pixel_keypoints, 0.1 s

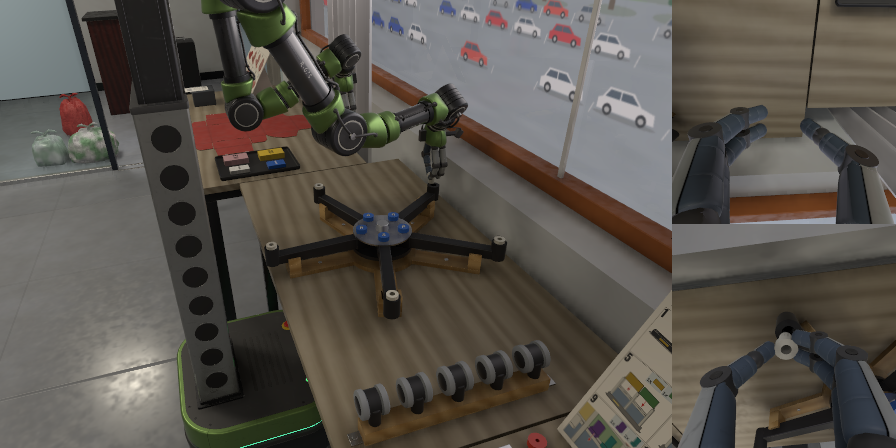R 283 -153 1472, 3 88 48, 28 45 -85, 17, tips 0 -17 145, 12 17 146, -12 17 146. L 38 -362 1652, 12 82 56, -22 -53 82, 36, tips 0 27 145, 12 -26 146, -12 -27 147. Base. Camera 740, -3 -86 -50

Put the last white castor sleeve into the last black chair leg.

R596365501591421497595426505t500509497i500492498m500492498 L506283500508330502512341498t500500500i500500500m500499500 B500500500
